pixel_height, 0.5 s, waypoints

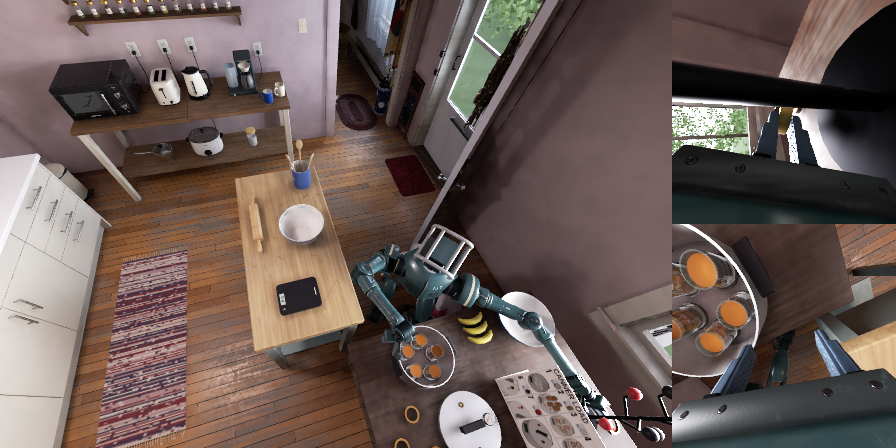R 321 1350 264, 0 100 1, -100 0 -3, 76. L 1310 1513 -31, 63 36 -68, -24 93 27, 14. Base. Camera 1565, 4 83 55, 100 -4 0

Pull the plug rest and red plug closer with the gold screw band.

R392339216 L602415047500500500492
